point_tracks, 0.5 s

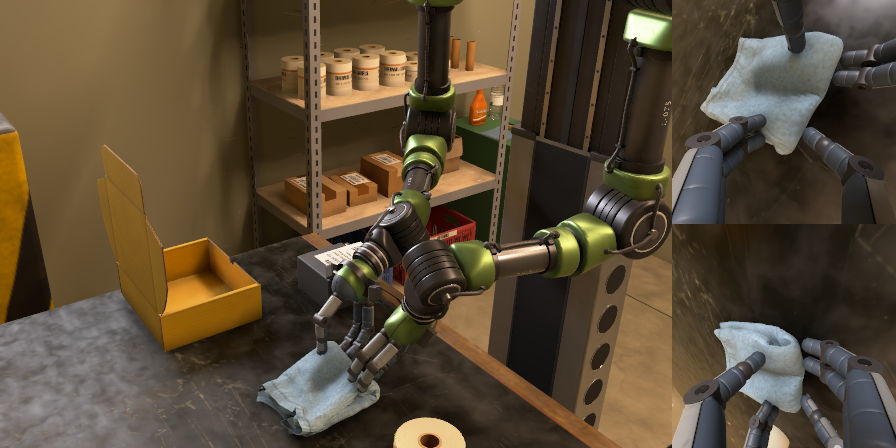R 0 209 1213, -31 95 6, 71 18 68, 40, tips 0 -29 146, 12 28 147, -12 28 147. L 52 244 1145, -55 78 31, 49 0 87, 40, tips 0 29 146, 12 -28 147, -12 -28 147. Base. Camera 1612, 0 -90 -44
0: (356.5, 279.2, 1.206)
1: (322.2, 344.6, 1.193)
2: (347.0, 346.9, 1.234)
3: (0.000, -0.029, 0.146)
4: (0.012, 0.028, 0.147)
5: (-0.012, 0.028, 0.147)
10: (410.7, 319.9, 1.108)
11: (375.7, 371.4, 1.171)
12: (358.8, 378.2, 1.119)
13: (0.000, 0.029, 0.146)
14: (0.012, -0.028, 0.147)
15: (-0.012, -0.028, 0.147)
base: (0.000, 0.000, 0.000)

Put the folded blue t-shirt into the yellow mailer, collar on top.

0: (354.3, 286.4, 1.205)
1: (323.9, 352.2, 1.198)
2: (341.0, 353.7, 1.226)
3: (0.000, -0.016, 0.143)
4: (0.012, 0.018, 0.145)
5: (-0.012, 0.019, 0.145)
10: (407.0, 328.1, 1.110)
11: (371.5, 379.5, 1.171)
12: (355.6, 386.2, 1.122)
13: (0.000, 0.027, 0.146)
14: (0.012, -0.027, 0.147)
15: (-0.012, -0.027, 0.147)
